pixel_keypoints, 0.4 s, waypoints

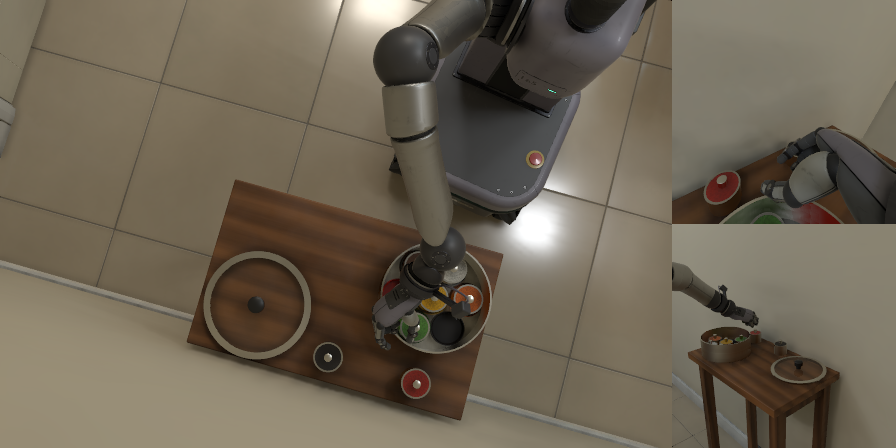R 104 196 1258, 18 71 68, -96 27 -3, 16, tips 13 20 105, 13 59 106, 6 37 62, -8 34 55. Base. Camera 1388, 0 -11 -99

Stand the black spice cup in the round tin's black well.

R476630527499693525482699525t500500500i500500500m500500500r500500500
